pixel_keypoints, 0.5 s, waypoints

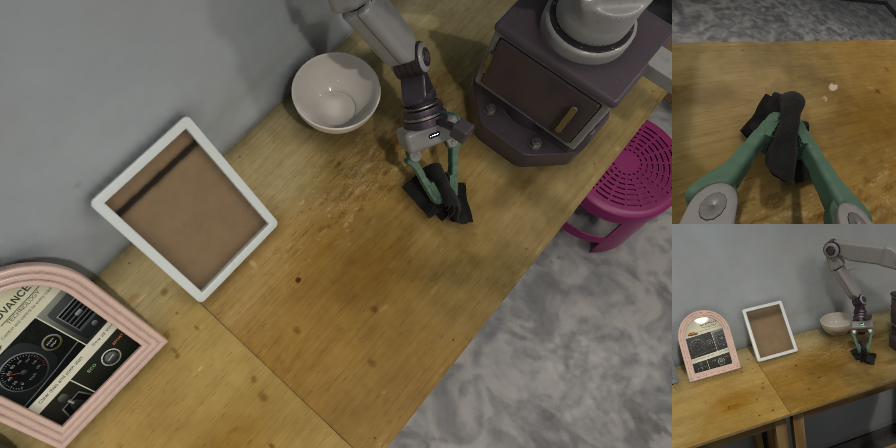R 174 -52 872, 30 87 40, -92 37 -11, 8. Camera 841, 0 -32 -95

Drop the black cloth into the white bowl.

R544270379539394399524390404
